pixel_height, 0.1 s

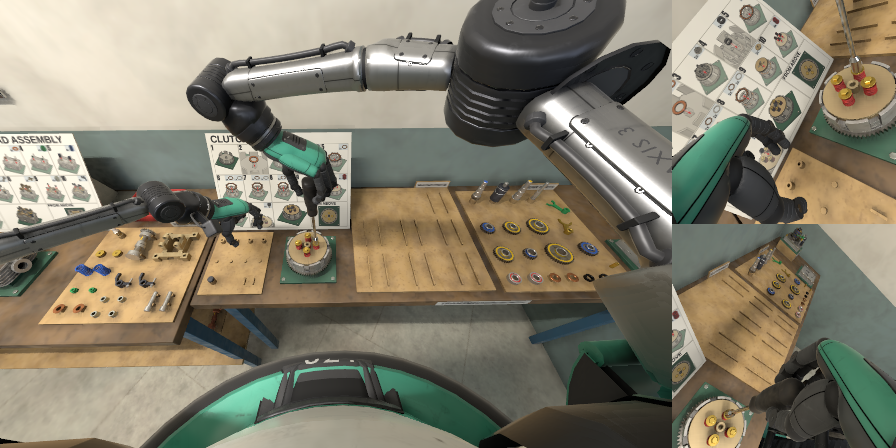R -52 316 343, 0 100 -1, 100 0 3, 28, tips 15 24 125, 21 66 126, 4 68 126, -13 59 121, -28 61 109. L -238 482 354, 0 100 -2, -56 -1 -83, 60, tips 15 -9 124, 23 -84 126, 6 -84 125, -10 -41 66, -21 -39 59. Base. Head -3 51. Camera 595, 0 78 62, 100 0 0

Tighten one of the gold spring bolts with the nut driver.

R309189279500500500505t500497500i499504500m500504500r500505500l500505500 L245232113500500500501t500500500i500500500m500500500r500500500l500500500 B500500500 E500499
